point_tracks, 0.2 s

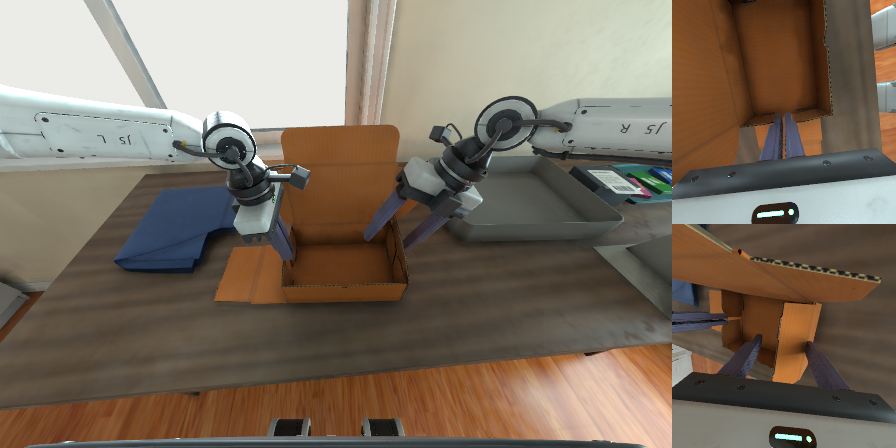R 107 31 460, -43 62 66, 90 28 32, 80. L -107 61 489, 14 67 73, 1 74 -68, 6. Base. Head 0 47. Camera 1277, 0 -68 -73
0: (428.4, 197.3, 0.380)
1: (366.4, 231.3, 0.444)
2: (407.0, 244.1, 0.476)
10: (265.9, 212.3, 0.402)
11: (285.2, 255.8, 0.481)
12: (286.8, 246.2, 0.498)
base: (0.000, 0.000, 0.000)
head: (-0.001, 0.820)

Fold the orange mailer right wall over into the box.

0: (425.5, 193.1, 0.378)
1: (363.6, 228.2, 0.440)
2: (404.5, 241.2, 0.473)
10: (266.4, 215.7, 0.408)
11: (285.2, 259.2, 0.485)
12: (287.0, 248.4, 0.505)
head: (-0.004, 0.817)
